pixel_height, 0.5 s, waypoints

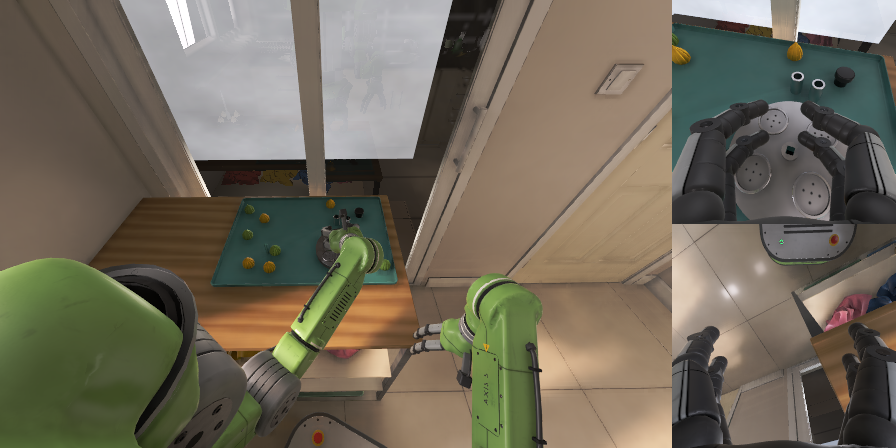R 252 607 174, 0 100 0, -91 0 42, 126, tips 18 -74 147, 18 74 147, -18 74 147, -18 -74 147. L 6 587 531, -20 58 79, 97 1 24, 32, tips 18 24 146, 18 -24 146, -18 -24 146, -18 24 146. Base. Head 25 46. Camera 667, 0 72 70, 100 0 0

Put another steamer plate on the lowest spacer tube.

R447356060500500500500 L341234079503504500501t500500500i500500500m500500500r500500500 B500500500 E499500
